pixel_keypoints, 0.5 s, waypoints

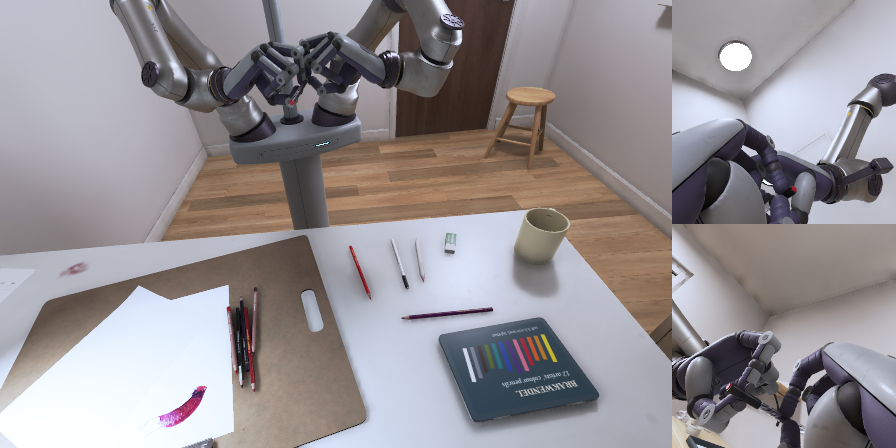R -51 -239 575, 88 48 0, 29 -53 -79, 0, tips 14 42 113, 24 58 114, 5 32 78, -11 28 71. L -64 -272 614, -86 47 20, 46 54 70, 0, tips 17 -41 114, 24 -57 113, 5 -32 79, -11 -28 70. Camera 542, -9 -76 -64

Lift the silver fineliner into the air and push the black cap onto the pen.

R413249506470307508473289501t499496502i500503500m500500500r500500500 L522231508470291508465278508t501493494i500503500m500501498r500501498
